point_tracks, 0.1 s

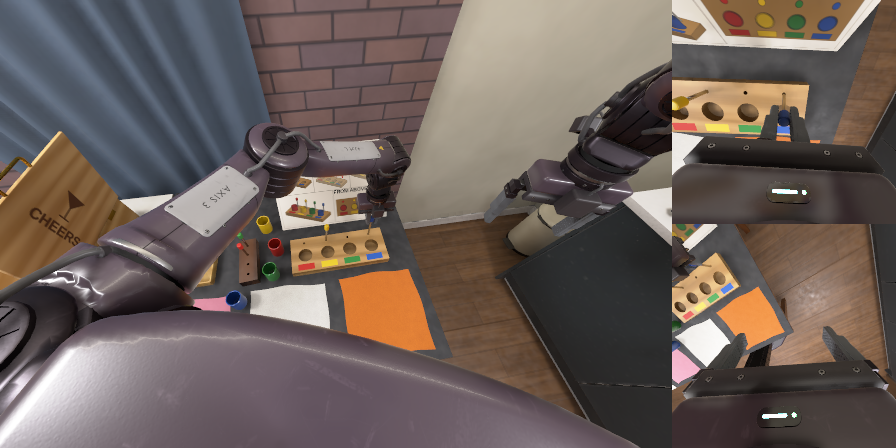R 351 -4 417, 0 55 83, 97 21 -14, 110. L 121 -14 765, 0 55 84, 99 -9 6, 15. Base. Camera 752, 0 -55 -84
0: (583.4, 173.4, 0.317)
1: (486.7, 213.8, 0.426)
2: (562.4, 228.1, 0.408)
10: (375.8, 196.2, 0.664)
11: (375.4, 218.5, 0.766)
12: (365.3, 219.5, 0.763)
base: (0.000, 0.000, 0.000)

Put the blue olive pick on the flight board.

0: (583.3, 173.5, 0.317)
1: (486.6, 213.8, 0.426)
2: (562.4, 228.1, 0.408)
10: (375.5, 197.4, 0.668)
11: (374.3, 219.5, 0.769)
12: (366.0, 220.3, 0.768)
